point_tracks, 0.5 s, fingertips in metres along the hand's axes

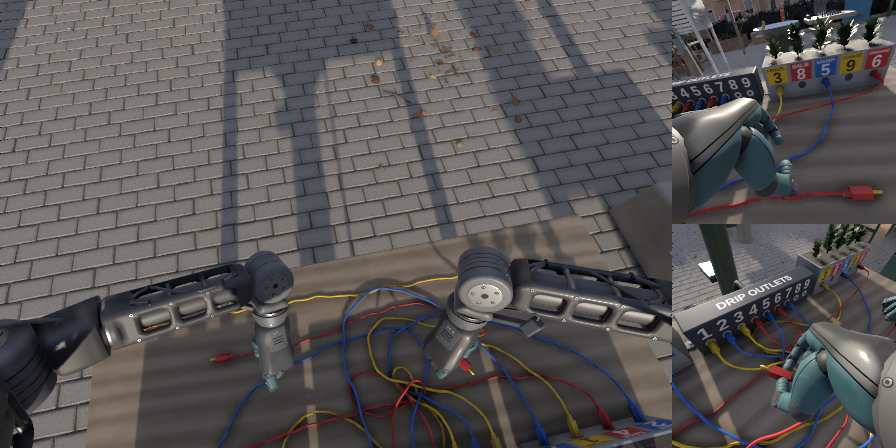R 230 253 611, 42 48 77, -72 69 -4, 3, tips 19 34 106, 18 59 108, 7 45 62, -10 44 55. L -151 287 664, -34 56 76, -43 -81 40, 15, tips 17 -26 106, 17 -68 108, 7 -44 74, -10 -40 66. Base. Camera 793, 0 -40 -92
0: (447.5, 345.4, 0.519)
1: (461.6, 353.1, 0.611)
2: (452.9, 361.8, 0.611)
3 thumb: (0.019, 0.034, 0.106)
4 index: (0.018, 0.059, 0.108)
5 middle: (0.007, 0.045, 0.062)
6 ring: (-0.010, 0.044, 0.055)
10: (272.3, 347.6, 0.573)
11: (258.2, 355.2, 0.671)
12: (263.9, 371.8, 0.657)
13 thumb: (0.017, -0.026, 0.106)
14 index: (0.017, -0.068, 0.108)
15 middle: (0.007, -0.044, 0.074)
16 ring: (-0.010, -0.040, 0.066)
base: (0.000, 0.000, 0.000)

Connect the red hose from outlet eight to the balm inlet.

0: (402.3, 370.3, 0.525)
1: (423.2, 379.7, 0.614)
2: (414.4, 385.5, 0.615)
3 thumb: (0.020, 0.041, 0.102)
4 index: (0.020, 0.051, 0.105)
6 ring: (-0.010, 0.044, 0.056)
10: (259.8, 340.9, 0.601)
11: (247.7, 340.9, 0.705)
12: (249.1, 358.1, 0.691)
13 thumb: (0.016, -0.026, 0.106)
15 middle: (0.006, -0.044, 0.074)
16 ring: (-0.010, -0.040, 0.065)
